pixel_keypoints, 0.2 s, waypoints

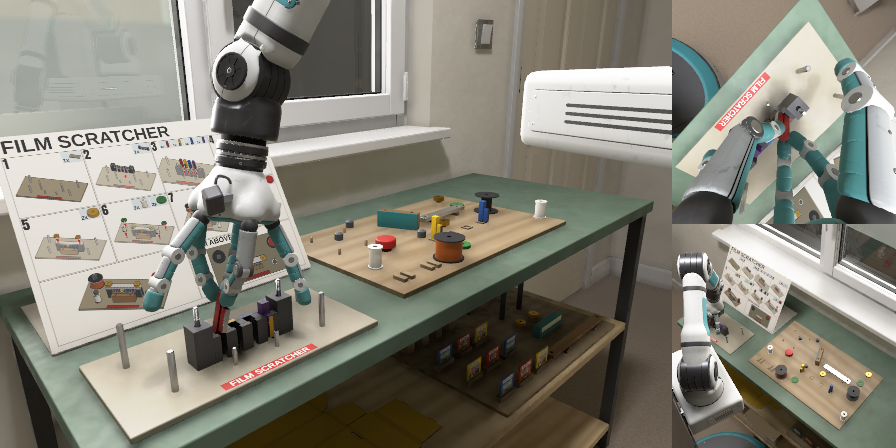R -134 81 604, -15 98 12, -55 -19 82, 9, tips 0 -12 146, 89 -29 145, 7 10 146, -7 11 146, -94 -30 144. Base. Camera 1103, -2 -96 -29

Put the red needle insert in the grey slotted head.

R395457491388608504382601492t500509495i501500500m495494496r505493496l500500500 B500500500
